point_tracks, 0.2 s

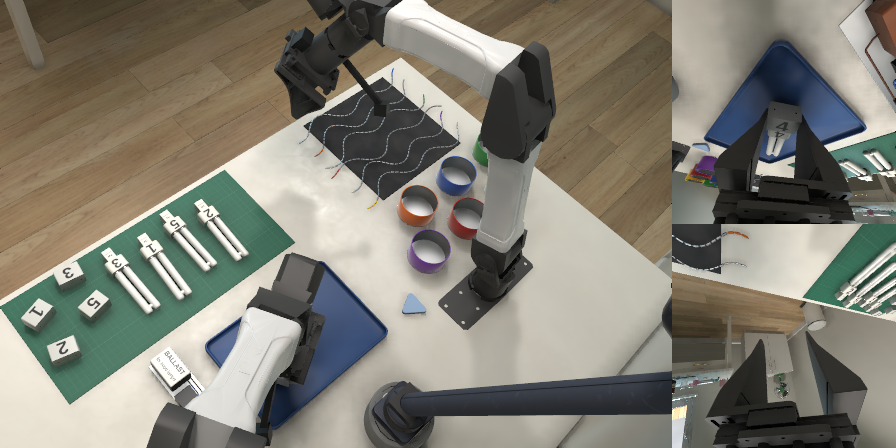R -59 -209 1083, -68 35 65, -17 78 -60, 54. L -88 228 952, -2 32 95, -95 -30 8, 39. Camera 965, 12 -53 -84
0: (348.7, 66.1, 1.005)
1: (304.8, 87.9, 1.105)
2: (296.2, 116.6, 1.060)
10: (270.8, 365.2, 0.838)
11: (258.6, 367.2, 0.954)
12: (295.5, 379.9, 0.949)

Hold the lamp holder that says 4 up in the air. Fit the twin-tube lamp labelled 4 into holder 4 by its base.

0: (348.7, 66.0, 1.005)
1: (304.7, 87.8, 1.105)
2: (296.1, 116.5, 1.060)
10: (270.3, 367.4, 0.844)
11: (261.3, 370.2, 0.959)
12: (291.8, 380.8, 0.955)
